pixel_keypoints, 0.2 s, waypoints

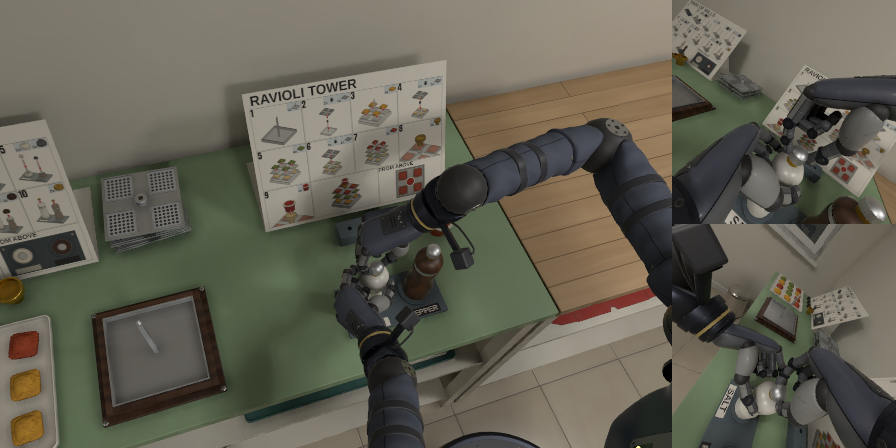R 69 72 940, -7 52 85, -99 8 -14, 8, tips 8 29 124, 22 60 125, 7 43 71, -10 40 64, -21 40 58. L 65 94 973, 37 -43 82, 89 42 -18, 31, tips 14 -14 124, 15 -75 125, 7 -45 63, -10 -43 56, -22 -42 51. Base. Camera 1015, 7 -52 -85

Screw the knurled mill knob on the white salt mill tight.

R549508500544559499533561500t511512497i496489496m500500500l500500500 L512633500544584501527571498t502481497i503518496m500501500r500500500l501501500
